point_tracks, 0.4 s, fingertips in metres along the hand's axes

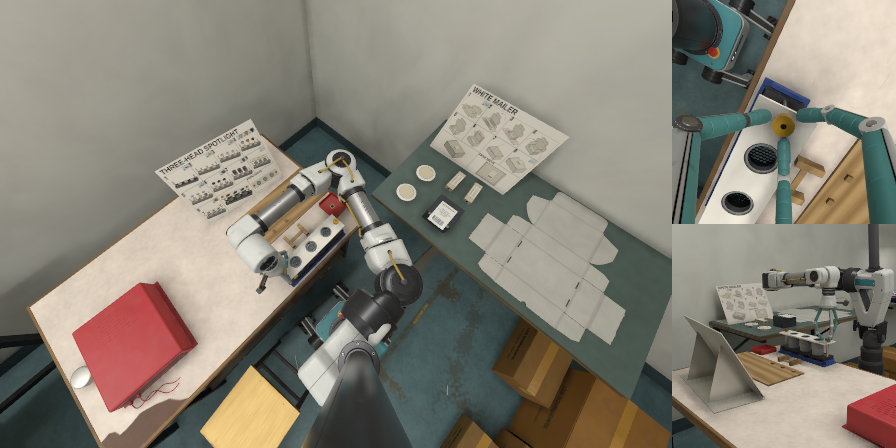R -200 182 850, 0 36 93, -69 -67 26, 32, tips 0 -22 199, 19 11 200, -19 11 199. Base. Camera 987, 0 -36 -93
0: (274.3, 265.2, 0.738)
1: (286.7, 276.0, 0.843)
2: (278.0, 266.0, 0.857)
3 thumb: (0.000, -0.022, 0.199)
4 index: (0.019, 0.011, 0.200)
5 middle: (-0.019, 0.011, 0.199)
base: (0.000, 0.000, 0.000)

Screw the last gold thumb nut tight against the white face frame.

0: (274.3, 265.4, 0.738)
1: (288.4, 269.3, 0.852)
2: (276.3, 273.0, 0.848)
3 thumb: (0.000, -0.019, 0.199)
4 index: (0.015, 0.009, 0.200)
5 middle: (-0.016, 0.010, 0.199)
